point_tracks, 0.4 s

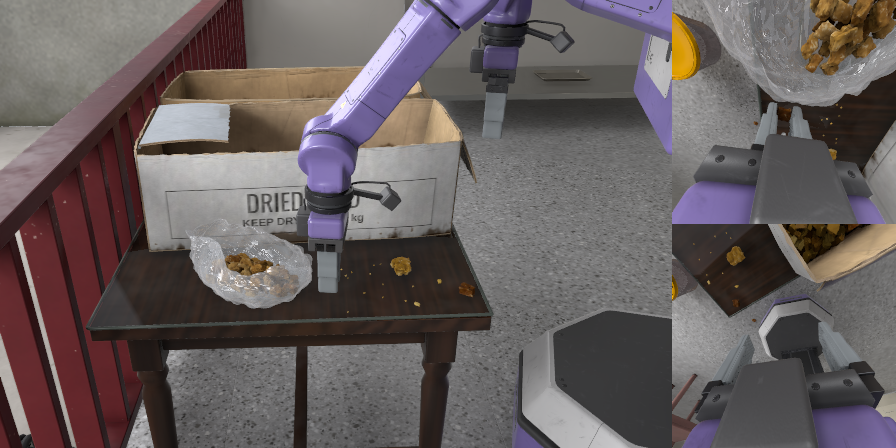R 256 -167 1013, 1 89 45, 27 -44 86, 94. L -10 83 950, 0 89 45, 11 -45 89, 21. Camera 1027, -1 -89 -45
0: (501.8, 43.9, 0.959)
1: (491.4, 130.5, 0.964)
2: (495.2, 109.8, 1.062)
10: (328.3, 206.5, 0.896)
11: (329.9, 270.9, 0.968)
12: (326.8, 285.2, 0.932)

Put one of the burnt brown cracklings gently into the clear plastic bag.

0: (501.9, 43.9, 0.959)
1: (491.4, 130.5, 0.964)
2: (495.3, 109.7, 1.062)
10: (314.7, 165.1, 0.866)
11: (319.9, 235.7, 0.937)
12: (308.2, 247.0, 0.905)
